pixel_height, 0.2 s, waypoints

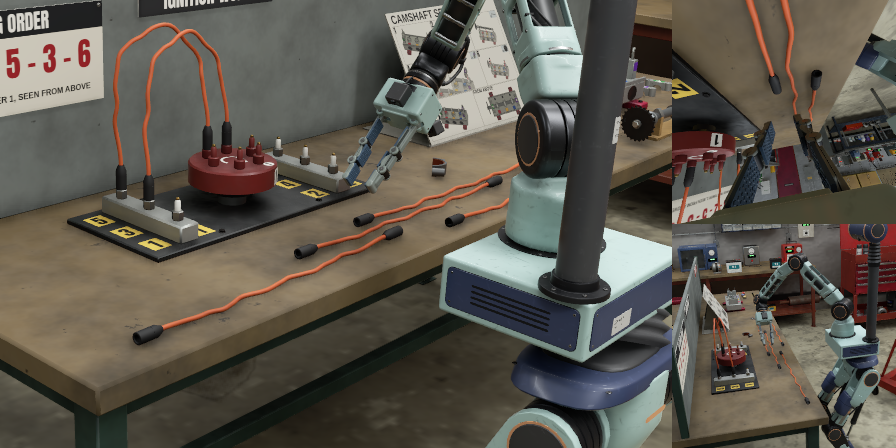R 77 568 1781, -47 68 -56, 79 3 -62, 36. Base. Camera 659, 2 35 94, 100 -5 0

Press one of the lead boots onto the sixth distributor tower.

R370186063487504505500 B500500500
